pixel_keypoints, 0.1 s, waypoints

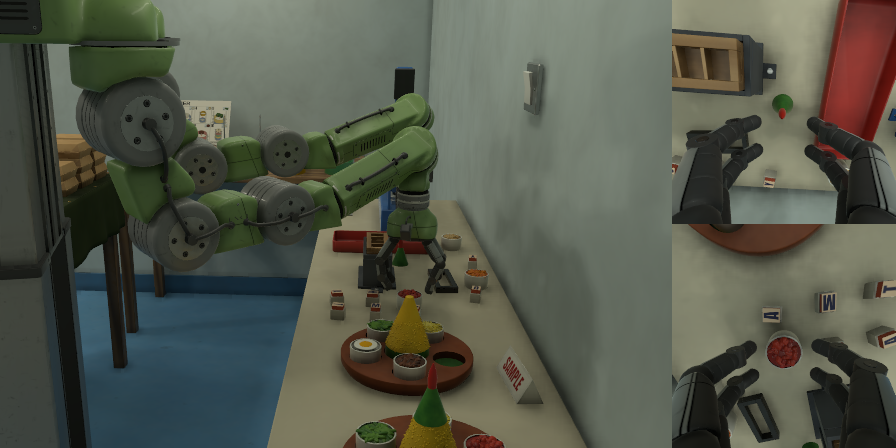R 142 111 1280, -1 96 28, -97 -7 22, 60, tips 18 -38 147, 18 39 146, -18 39 146, -18 -38 146. L 166 4 1527, -1 96 27, 0 -27 96, 50, tips 18 33 146, 18 -33 146, -18 -33 146, -18 33 146. Base. Camera 514, 1 -96 -28

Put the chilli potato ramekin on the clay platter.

R575499501592592502554586501t500504500i500496500m500496500r500504500 L573425499570494502573508498t500500500i500500500m500499500r500500500 B500500500
